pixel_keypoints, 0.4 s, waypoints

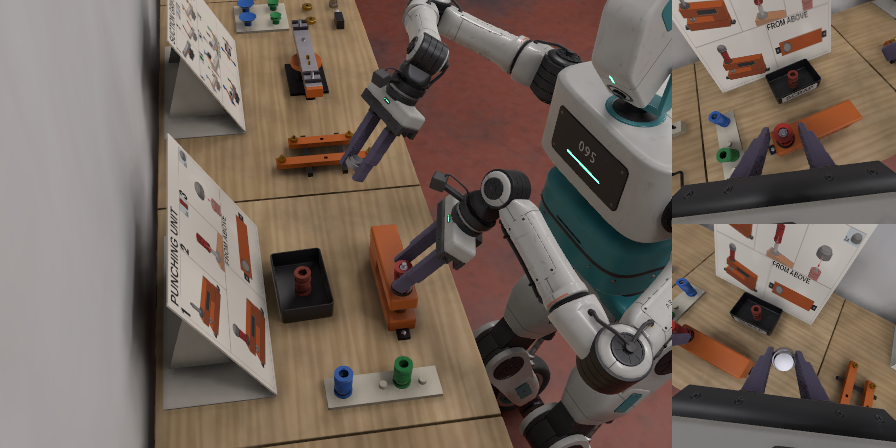R 34 -109 1510, -50 75 43, -48 -65 59, 39. L 117 85 1388, -58 54 61, 11 -69 72, 52. Base. Camera 1146, 1 -72 -69

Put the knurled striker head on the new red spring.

R555366455540460465523438460 L638499461591535463592584459 B500500500
